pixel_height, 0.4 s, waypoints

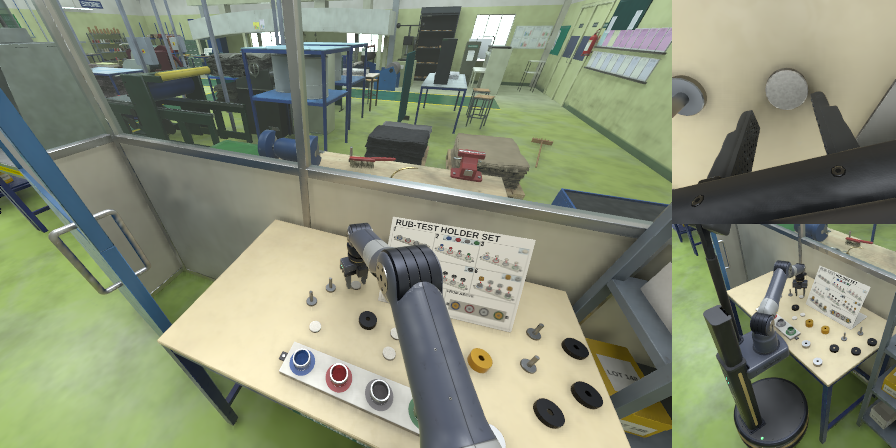R 73 717 589, 0 100 -1, 94 1 34, 48. Base. Camera 753, 0 61 79, 100 0 0

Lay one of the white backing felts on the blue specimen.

R355279034501494500500 B500500500
